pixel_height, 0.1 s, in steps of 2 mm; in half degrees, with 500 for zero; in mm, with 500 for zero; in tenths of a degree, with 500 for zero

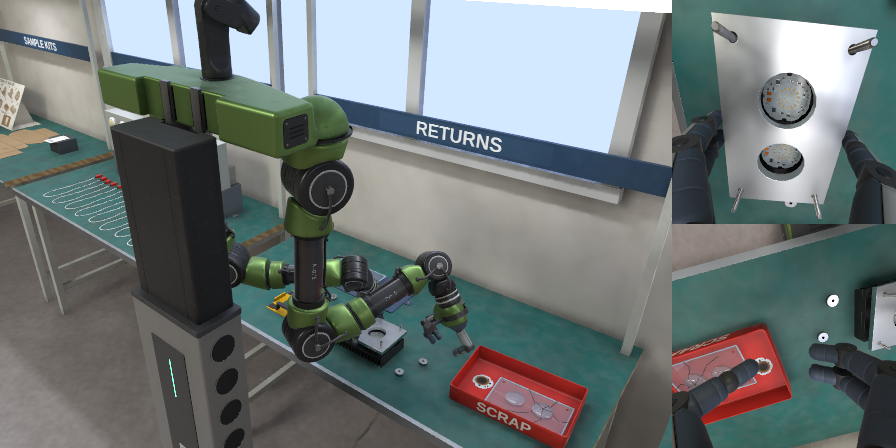R 279 930 1123, -1 99 10, -66 -8 75, 48, tips 0 -33 130, 12 32 131, -12 31 131. L 90 1018 1325, -2 100 -1, 64 1 77, 125, tips 0 71 145, 12 -70 147, -12 -70 147. Base. Camera 1862, 0 45 89, 100 0 0

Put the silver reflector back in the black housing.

R444347466500500500501t500500500i500500500m500500500 L366319435500500500501t500503500i500497500m500497500
